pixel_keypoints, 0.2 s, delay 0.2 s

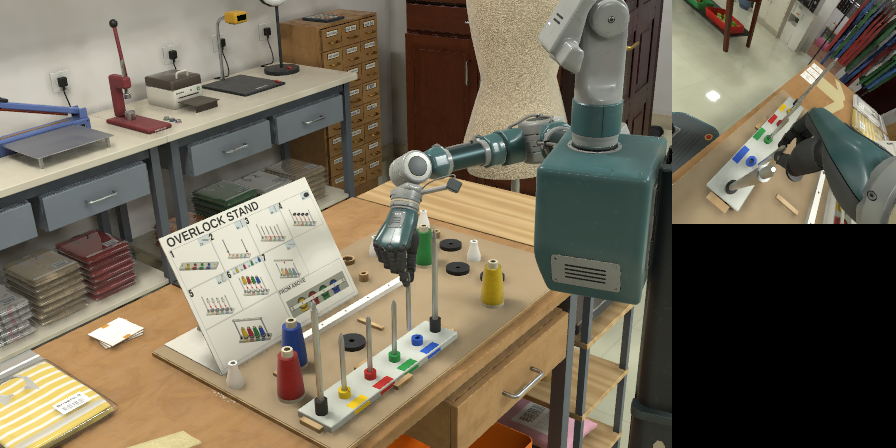R 144 109 1643, 15 94 31, -49 35 -80, 0, tips 15 38 124, 16 57 125, 7 45 63, -10 42 56, -22 42 51. Base. Camera 941, -6 -91 -40

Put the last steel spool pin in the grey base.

R563497499t503513496i502486495m500500500r500499501l500500500 B500500500
